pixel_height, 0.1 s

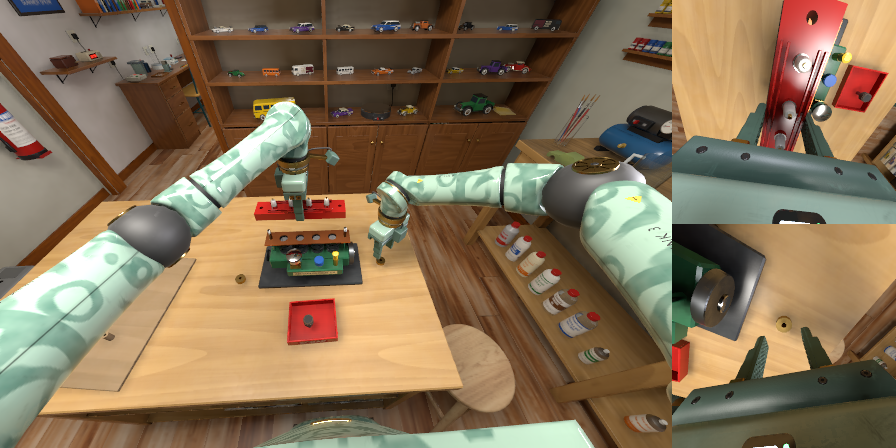R 139 522 403, 0 100 -1, 73 0 68, 47. L -91 388 431, -1 100 -1, 4 -1 -100, 48. Base. Camera 592, 0 72 70, 100 0 0

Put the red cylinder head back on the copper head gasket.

R382248071 L305207195501500500490 B500500500
